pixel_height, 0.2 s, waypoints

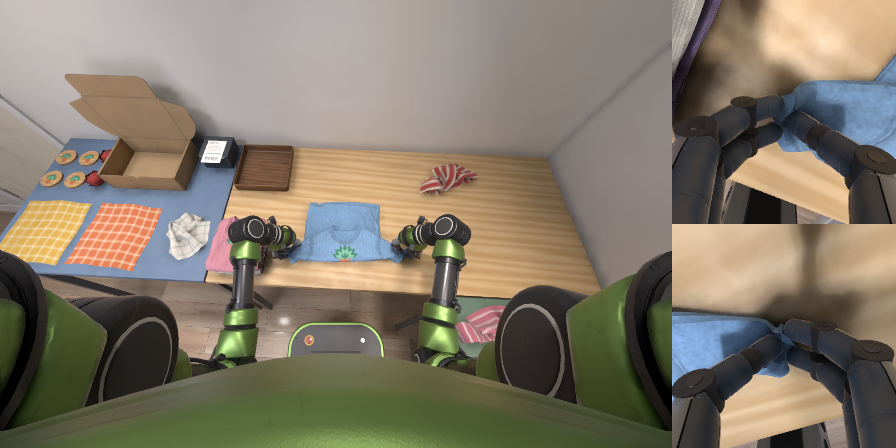R 236 824 311, 0 100 0, 93 0 -38, 1, tips 0 -10 144, 12 9 145, -12 8 146. L -168 824 310, 0 100 0, 93 0 38, 2, tips 0 10 143, 12 -9 145, -12 -8 145. Base. Head 0 63. Camera 852, 0 89 45, 100 0 0

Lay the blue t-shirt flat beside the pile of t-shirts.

R404251028500500500536t500482502i500517501m500518501 L285252028500500500536t500516502i500483501m500482501 B500500500
